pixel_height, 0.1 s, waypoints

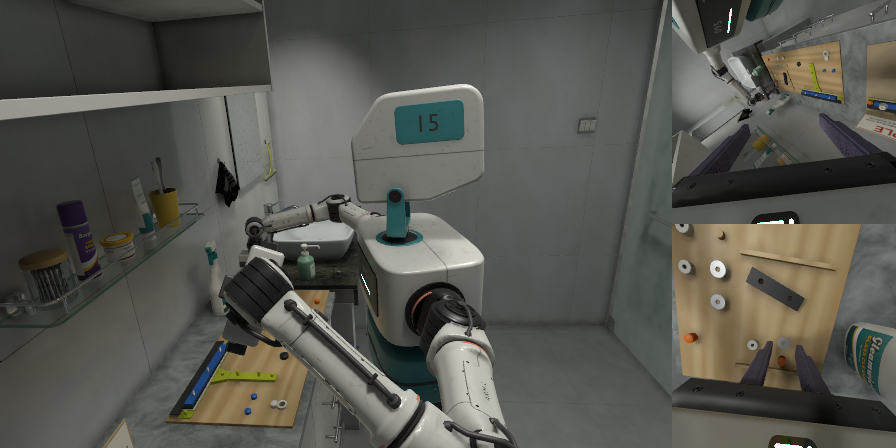R -311 709 1317, 0 100 0, -99 0 11, 42. L -171 340 619, -27 48 83, -31 77 -55, 128. Base. Camera 765, -2 33 94, 100 7 0

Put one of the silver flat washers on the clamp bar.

R264299031500501501500 L249297425 B500500500
